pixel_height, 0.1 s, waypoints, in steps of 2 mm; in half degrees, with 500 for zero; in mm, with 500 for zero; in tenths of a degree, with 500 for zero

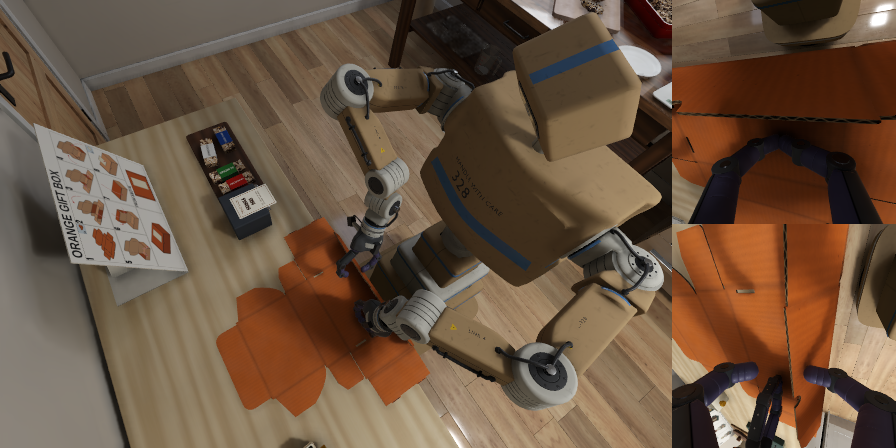R 101 864 306, -20 87 -46, 85 39 37, 43, tips 0 -33 132, 0 27 130. L 119 907 197, -24 95 20, 47 29 -84, 0, tips 0 1 141, 0 -9 144. Base. Camera 1781, 5 88 47, 100 -6 0

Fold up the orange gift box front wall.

R349245452501500500503t500500500i500504503 L360319432498500498500t500495498i500520491 B500500500
